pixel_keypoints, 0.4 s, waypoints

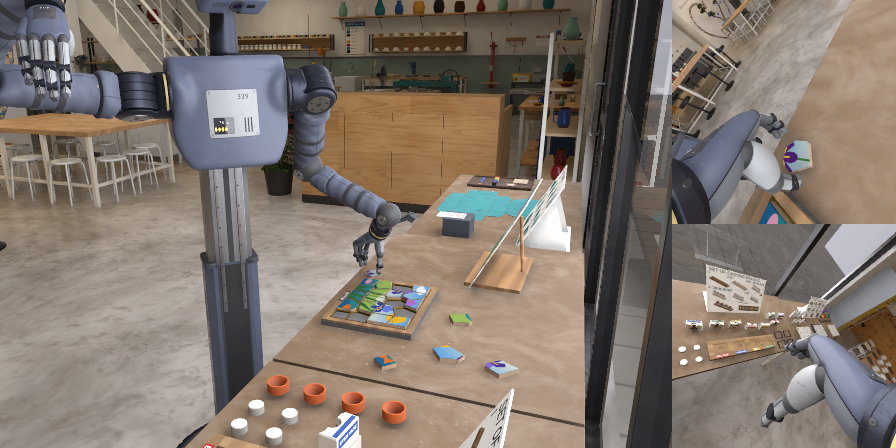R -446 -221 934, 1 96 30, 35 27 -90, 96, tips 15 -12 123, 21 106 124, 4 106 125, -13 107 122, -28 104 102. L 111 133 1805, 1 96 29, 54 24 -81, 68, tips 15 -6 124, 23 -88 125, 6 -88 126, -9 -40 66, -22 -39 60. Camera 696, -1 -96 -29

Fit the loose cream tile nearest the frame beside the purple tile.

R218183500 L535517502544577500526563504t500500501i501500501m500500500r500500500l500500500
